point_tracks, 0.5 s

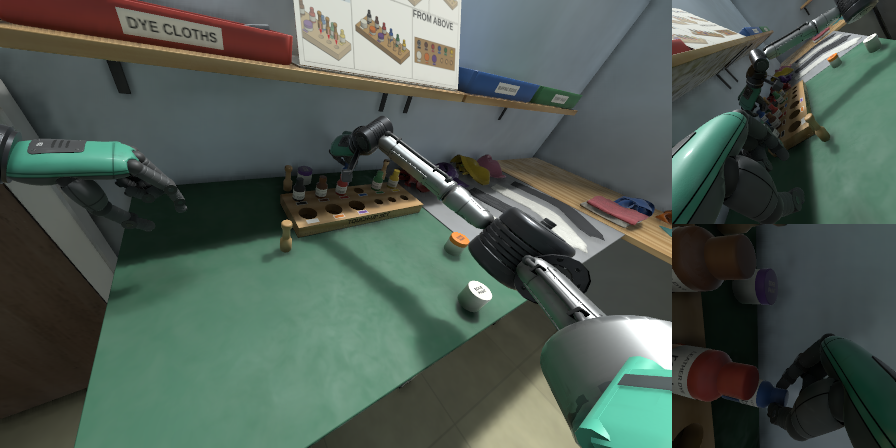R 36 -186 698, 25 21 95, -83 -45 32, 5, tips 15 32 124, 16 61 125, 7 44 64, -9 41 57, -21 41 52. L -257 -15 330, 20 59 79, -81 55 -20, 21, tips 15 -22 124, 15 -71 125, 6 -44 75, -10 -40 66, -22 -39 59. Base. Head -28 20. Camera 1106, 17 -76 -62
0: (337.5, 142.1, 0.584)
1: (350.1, 164.7, 0.694)
2: (343.2, 161.8, 0.702)
3: (0.015, 0.032, 0.124)
4: (0.016, 0.061, 0.125)
5: (0.007, 0.044, 0.064)
6: (-0.009, 0.041, 0.057)
7: (-0.021, 0.041, 0.052)
10: (68.5, 142.4, 0.236)
11: (147.3, 220.6, 0.326)
12: (174.0, 205.8, 0.334)
13: (0.015, -0.022, 0.124)
14: (0.015, -0.071, 0.125)
15: (0.006, -0.044, 0.075)
16: (-0.010, -0.040, 0.066)
17: (-0.022, -0.039, 0.059)
base: (0.000, 0.000, 0.000)
head: (-0.490, 0.350)

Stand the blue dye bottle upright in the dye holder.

0: (342.5, 133.1, 0.557)
1: (354.0, 157.8, 0.668)
2: (348.3, 155.5, 0.674)
3: (0.016, 0.043, 0.121)
4: (0.017, 0.051, 0.122)
5: (0.007, 0.045, 0.063)
6: (-0.010, 0.043, 0.055)
7: (-0.021, 0.041, 0.051)
10: (68.2, 142.4, 0.236)
11: (147.2, 220.6, 0.326)
12: (174.0, 205.7, 0.334)
13: (0.015, -0.023, 0.124)
head: (-0.488, 0.350)
